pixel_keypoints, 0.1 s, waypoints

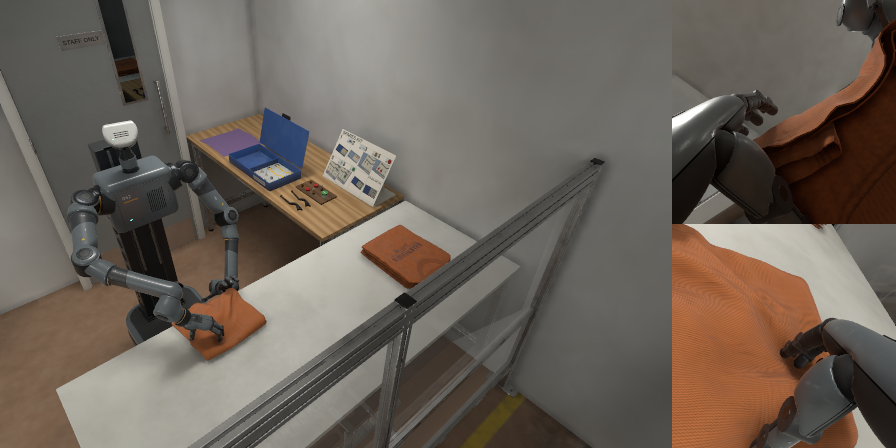R -498 425 1695, -3 79 62, 97 -12 19, 90, tips 17 -6 124, 29 101 125, 6 100 124, -17 96 121. L -444 318 1892, 63 50 -60, -5 79 62, 96, tips 17 30 111, 31 -125 110, 6 -127 111, -20 -125 109. Base. Camera 2195, 2 -80 -60

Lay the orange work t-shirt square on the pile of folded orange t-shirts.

R365633501357667501384661500t500500500i500499500m500501500r500500500 L383585500397623500395595500t500498503i499506505m500506505r501504503 B500500500
